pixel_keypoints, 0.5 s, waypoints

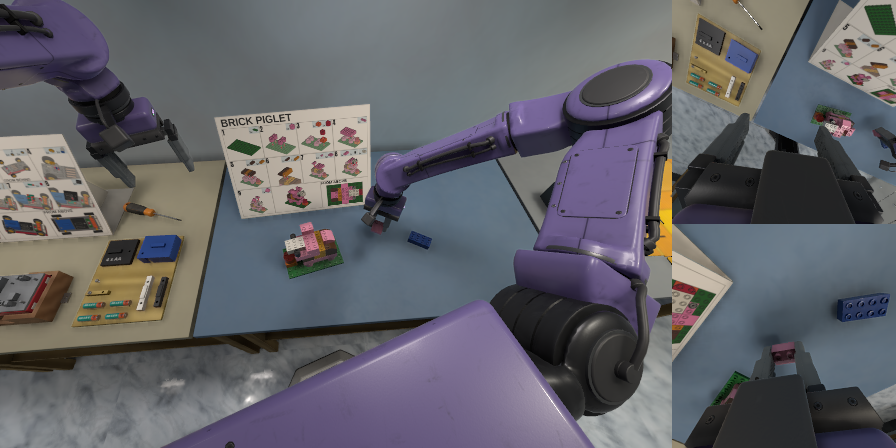R 124 -1 750, -1 53 85, 91 36 -22, 30. L -329 -100 486, 0 54 84, 92 -32 21, 94. Base. Camera 695, 0 -54 -84

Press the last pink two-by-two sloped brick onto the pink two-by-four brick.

R513443308506491329514492342 L278332500 B500500500
